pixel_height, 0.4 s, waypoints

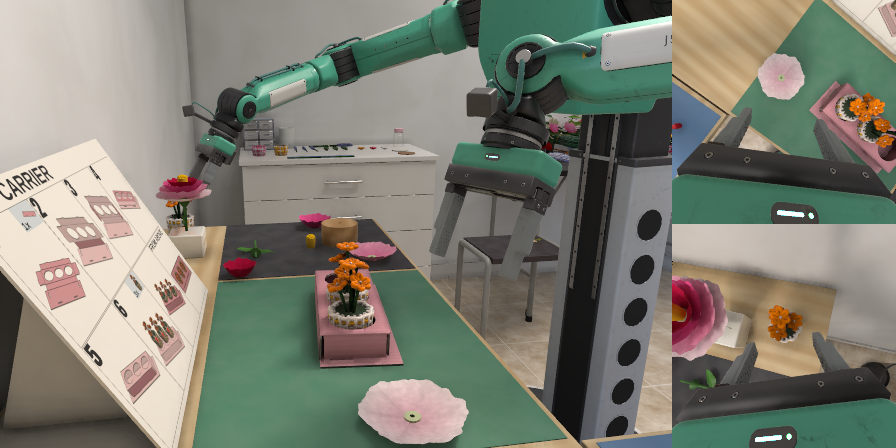R -322 230 1171, -45 85 -28, -52 1 85, 76. L 150 186 542, -33 91 -25, -60 0 80, 86. Base. Camera 346, 0 27 96, 100 0 0

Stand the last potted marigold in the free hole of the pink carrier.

R180214053500500500500 L472255160 B500500500
